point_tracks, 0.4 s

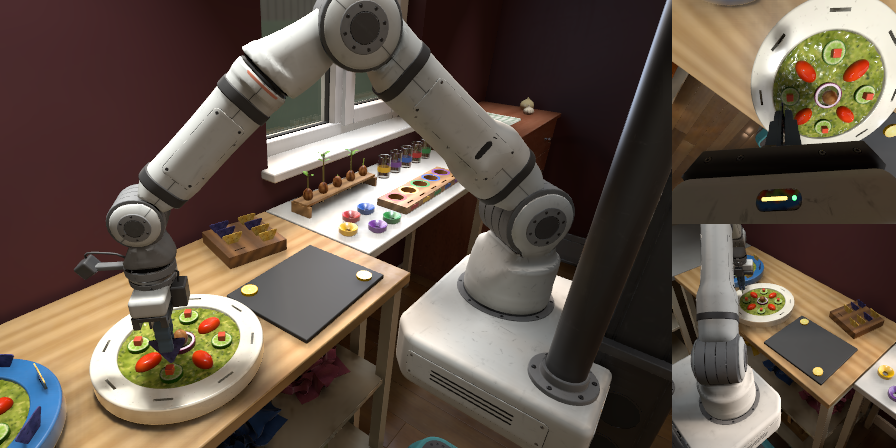R -269 187 679, -2 89 46, -17 -46 87, 2. Base. Camera 1406, 3 -89 -45
0: (152.4, 278.2, 0.624)
1: (164.3, 345.9, 0.670)
2: (166.8, 336.1, 0.689)
base: (0.000, 0.000, 0.000)

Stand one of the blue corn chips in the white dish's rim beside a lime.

0: (141.5, 307.4, 0.597)
1: (154.2, 377.1, 0.640)
2: (158.5, 364.1, 0.663)
